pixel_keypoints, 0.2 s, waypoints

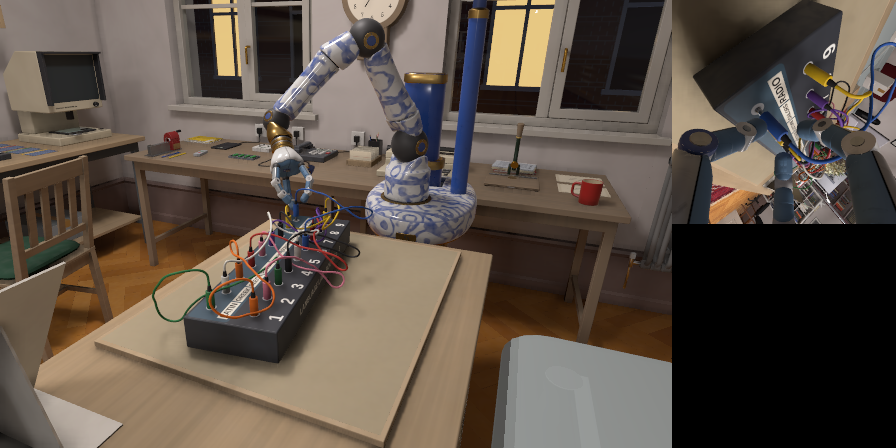R -104 -61 1128, 24 89 -39, 25 -45 -86, 32, tips 0 -27 147, 19 11 147, -20 11 146. Base. Camera 478, 1 -93 -36

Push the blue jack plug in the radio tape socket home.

R449404500457469497460456503t500499500i495497499m505498500 B500500500
